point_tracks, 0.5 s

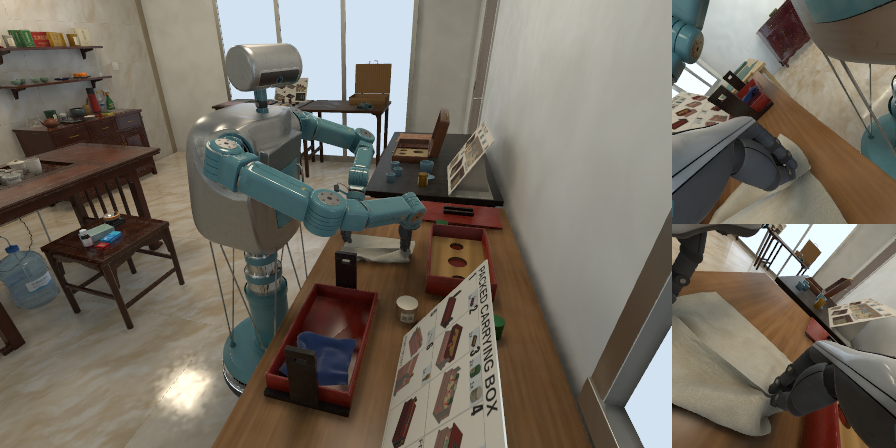R 234 76 1169, 2 88 47, 29 -46 84, 0, tips 14 38 125, 24 46 124, 5 50 126. L 40 52 1223, 2 88 47, 29 -45 84, 0, tips 13 -42 123, 22 -50 125, 3 -50 125. Base. Camera 664, -3 -88 -47
0: (406.4, 213.8, 1.112)
1: (403.4, 246.9, 1.161)
2: (404.1, 243.9, 1.177)
3: (0.014, 0.038, 0.125)
4: (0.024, 0.046, 0.124)
5: (0.005, 0.050, 0.126)
10: (346.1, 207.1, 1.167)
11: (347.1, 236.3, 1.232)
12: (345.6, 239.1, 1.215)
13: (0.013, -0.042, 0.123)
14: (0.022, -0.050, 0.125)
15: (0.003, -0.050, 0.125)
base: (0.000, 0.000, 0.000)

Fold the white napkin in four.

0: (406.4, 213.8, 1.113)
1: (403.4, 246.9, 1.161)
2: (404.1, 243.9, 1.178)
3: (0.017, 0.058, 0.116)
4: (0.019, 0.035, 0.119)
5: (0.005, 0.042, 0.122)
10: (345.9, 207.6, 1.164)
11: (348.4, 234.1, 1.245)
12: (344.3, 242.3, 1.196)
13: (0.015, -0.018, 0.124)
14: (0.022, -0.076, 0.126)
15: (0.004, -0.074, 0.126)
